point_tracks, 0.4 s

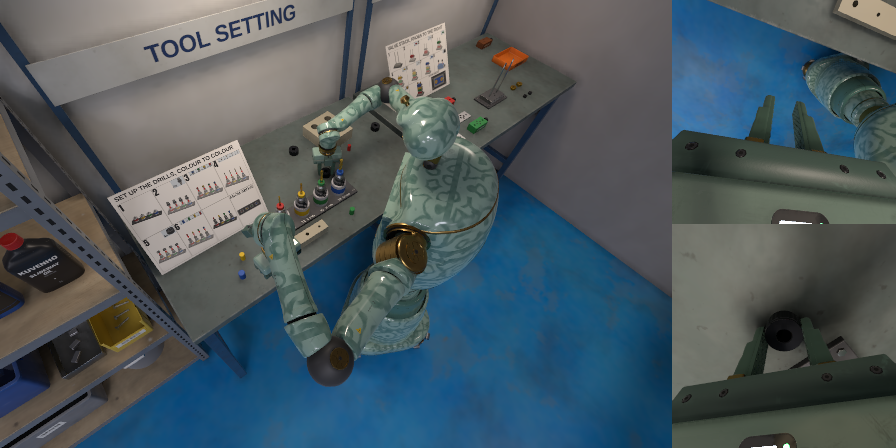R -43 -220 1408, -7 55 83, 98 -11 16, 41. L -148 130 898, -7 56 83, 71 -55 43, 24. Base. Camera 1069, 7 -55 -83
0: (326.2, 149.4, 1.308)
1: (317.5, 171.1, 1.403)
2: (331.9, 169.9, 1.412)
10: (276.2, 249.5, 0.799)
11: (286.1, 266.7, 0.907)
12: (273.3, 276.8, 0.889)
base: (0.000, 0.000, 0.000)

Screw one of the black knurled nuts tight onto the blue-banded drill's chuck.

0: (327.0, 140.0, 1.268)
1: (319.1, 162.8, 1.364)
2: (331.5, 161.9, 1.372)
10: (276.1, 249.5, 0.799)
11: (286.0, 266.6, 0.907)
12: (273.2, 276.7, 0.889)
